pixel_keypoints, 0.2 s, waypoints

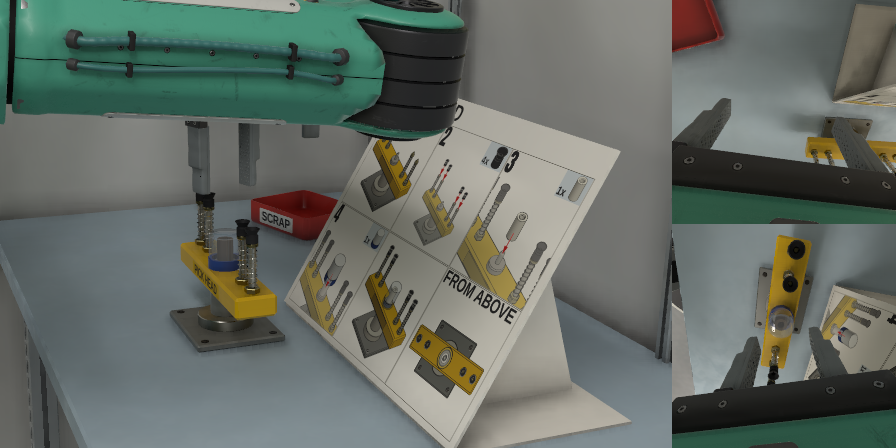R -122 -50 1232, -1 96 26, 73 -17 66, 53. L -48 -133 1424, -2 96 27, 29 26 -92, 110. Base. Camera 460, 2 -96 -27

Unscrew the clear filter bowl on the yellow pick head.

R388273501361443501416427503 L462201499475358500449330500 B500500500
